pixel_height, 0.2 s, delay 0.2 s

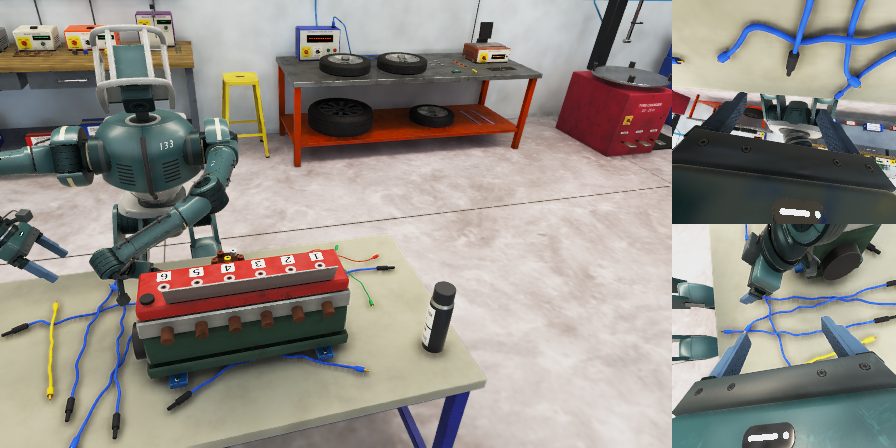R -663 747 917, 65 75 14, 26 -5 -96, 99. L -508 861 1033, 5 71 71, -100 0 7, 98. Base. Camera 954, 3 54 84, 100 -5 0

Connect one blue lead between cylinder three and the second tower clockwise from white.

R056263207500501500447 L145279069500501500448 B500500500
